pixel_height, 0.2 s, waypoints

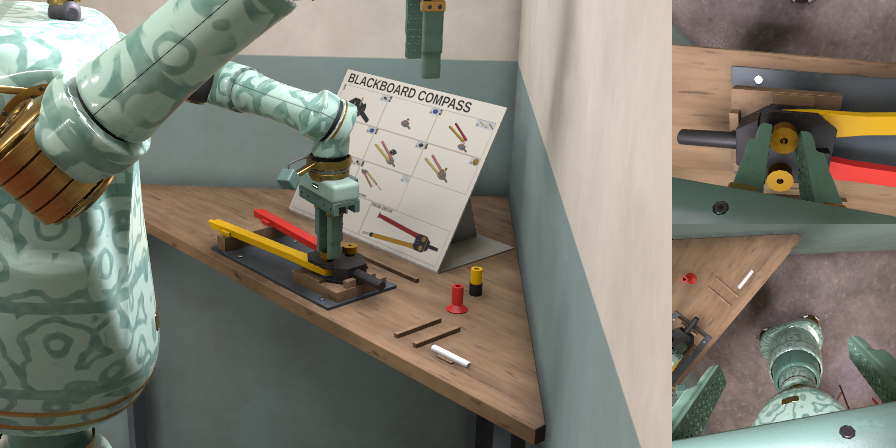R 100 217 1173, 0 100 0, 8 0 -100, 110. L -9 586 1519, 0 100 1, -51 -1 86, 23. Base. Camera 662, 0 34 94, 100 0 0

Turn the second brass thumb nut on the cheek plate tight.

R421056444 L328247075500560501495 B500500500
